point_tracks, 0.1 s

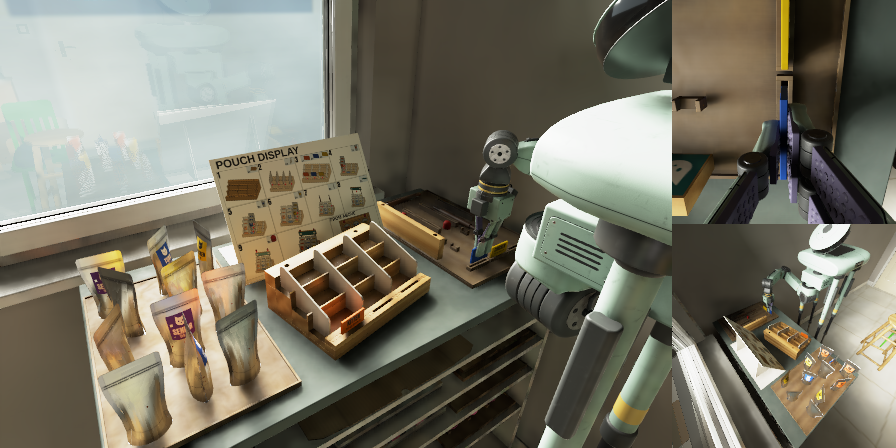R 351 55 993, 0 88 48, 55 40 -73, 4. Base. Camera 585, 0 -88 -48
0: (489.2, 201.1, 0.936)
1: (476.1, 243.7, 1.002)
2: (484.1, 248.1, 0.984)
base: (0.000, 0.000, 0.000)

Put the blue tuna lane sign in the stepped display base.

0: (483.1, 192.6, 0.906)
1: (470.7, 237.5, 0.971)
2: (477.6, 241.1, 0.957)
